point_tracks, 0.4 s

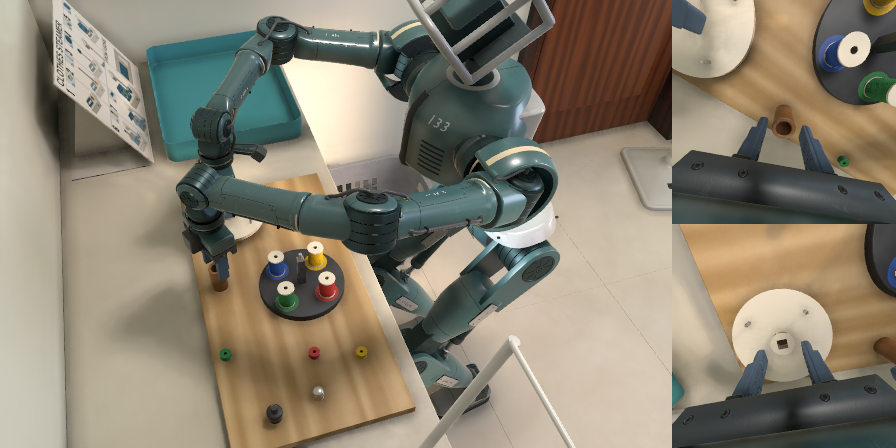R -235 -43 1358, 0 68 73, 32 69 -65, 48. L -231 79 1233, 0 68 74, 62 58 -53, 44. Base. Camera 1045, 0 -68 -74
0: (216.6, 159.7, 1.271)
1: (221.0, 191.9, 1.380)
2: (227.5, 213.5, 1.336)
10: (206.0, 221.8, 1.145)
11: (223.8, 274.6, 1.216)
12: (206.4, 254.1, 1.250)
base: (0.000, 0.000, 0.000)

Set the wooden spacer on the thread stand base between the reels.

0: (216.7, 159.7, 1.271)
1: (221.0, 191.9, 1.380)
2: (227.6, 213.5, 1.336)
10: (207.6, 229.2, 1.159)
11: (225.0, 280.9, 1.230)
12: (207.9, 260.4, 1.264)
